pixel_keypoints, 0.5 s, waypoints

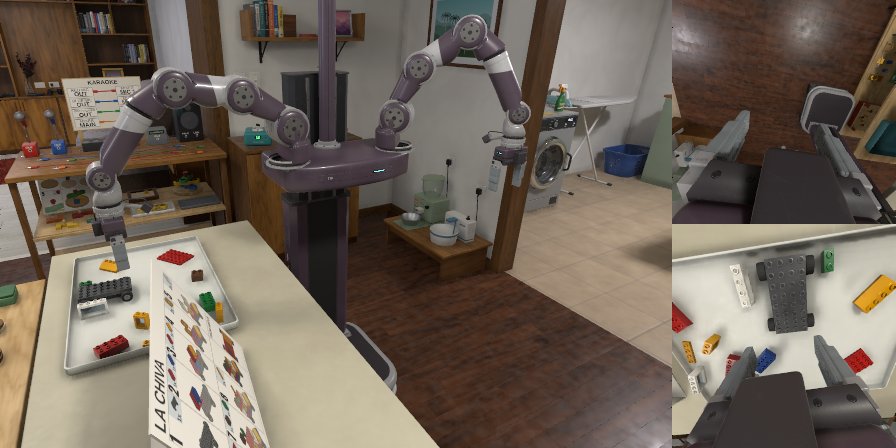R -564 89 1119, 0 91 41, -51 -35 79, 82. L 538 -126 1358, -1 91 41, -88 18 -43, 94. Base. Camera 662, 1 -91 -41

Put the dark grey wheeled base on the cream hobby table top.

R256497521266572519267546520 L673384500 B500500500
